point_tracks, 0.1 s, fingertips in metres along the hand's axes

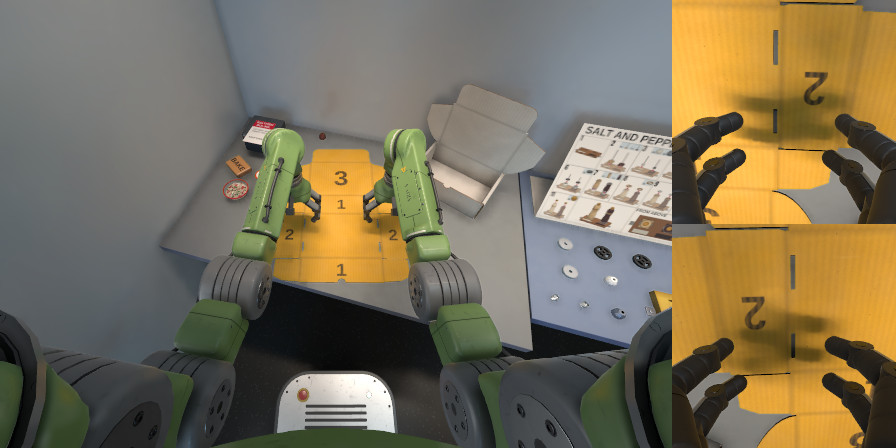R 141 -27 825, -3 54 84, -100 -2 -3, 78, tips 18 -51 147, 18 43 145, -18 43 145, -18 -43 145. L -107 -29 826, 3 54 84, -100 1 3, 79, tips 19 52 147, 18 -43 145, -18 -43 145, -18 45 146. Base. Head 0 57. Camera 731, 0 -54 -84
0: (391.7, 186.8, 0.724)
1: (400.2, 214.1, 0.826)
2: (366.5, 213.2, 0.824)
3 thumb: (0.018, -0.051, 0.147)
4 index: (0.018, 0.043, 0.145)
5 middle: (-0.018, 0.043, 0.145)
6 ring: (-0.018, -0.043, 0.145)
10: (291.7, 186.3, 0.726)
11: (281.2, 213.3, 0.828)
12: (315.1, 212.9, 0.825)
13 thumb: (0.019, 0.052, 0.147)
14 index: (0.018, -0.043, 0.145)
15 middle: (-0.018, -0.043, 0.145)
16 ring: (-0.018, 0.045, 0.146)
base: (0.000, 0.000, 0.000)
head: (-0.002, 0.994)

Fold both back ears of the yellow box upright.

0: (394.1, 184.6, 0.730)
1: (398.6, 212.0, 0.832)
2: (371.7, 211.1, 0.829)
3 thumb: (0.018, -0.042, 0.145)
4 index: (0.018, 0.030, 0.131)
5 middle: (-0.018, 0.030, 0.131)
6 ring: (-0.018, -0.030, 0.131)
10: (289.3, 184.0, 0.731)
11: (282.9, 211.2, 0.833)
12: (309.9, 210.7, 0.830)
13 thumb: (0.019, 0.043, 0.145)
14 index: (0.018, -0.030, 0.131)
15 middle: (-0.018, -0.030, 0.131)
16 ring: (-0.018, 0.033, 0.131)
